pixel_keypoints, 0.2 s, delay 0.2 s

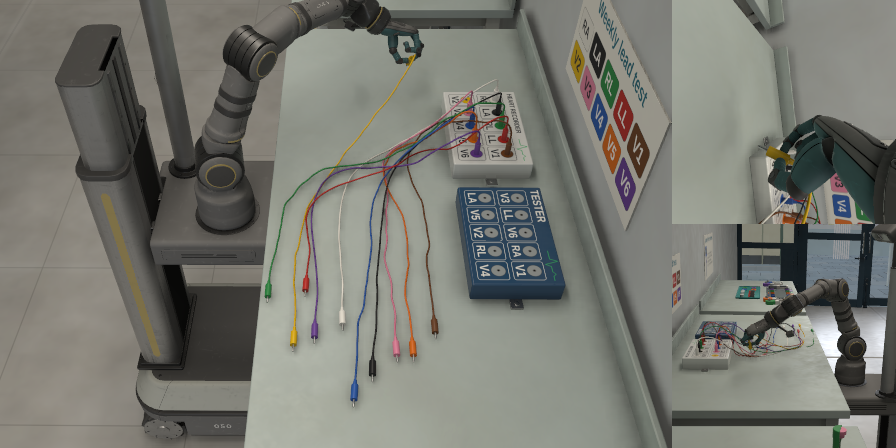R 178 -378 1697, 32 89 31, 90 -39 19, 1, tips 15 29 90, 17 49 92, 5 37 53. Base. Camera 1917, -1 -69 -72

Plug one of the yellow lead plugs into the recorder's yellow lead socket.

R591204503614272478619268478t501507496i500493496m500500500 B500500500
